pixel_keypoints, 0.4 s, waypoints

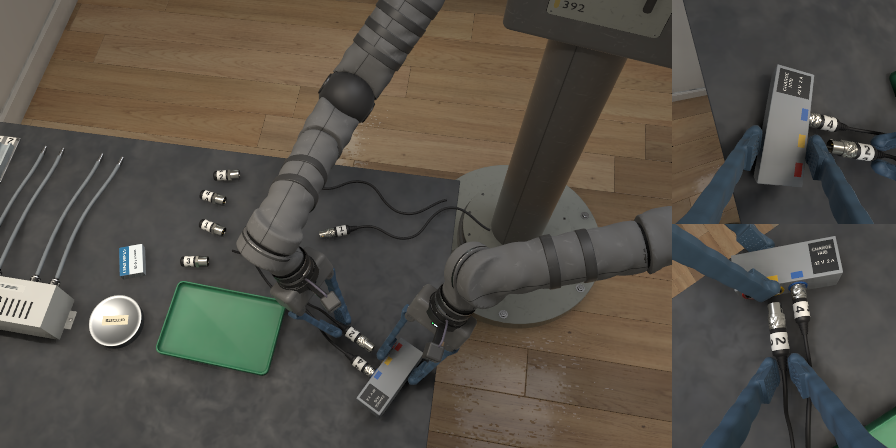R 2 173 1173, 40 60 69, -60 75 -30, 11. L 111 234 1142, -39 64 66, -79 -60 12, 50. Camera 1167, -7 -44 -90

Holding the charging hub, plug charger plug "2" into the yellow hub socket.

R479606513511653509505666512 L598646500550688500577720501
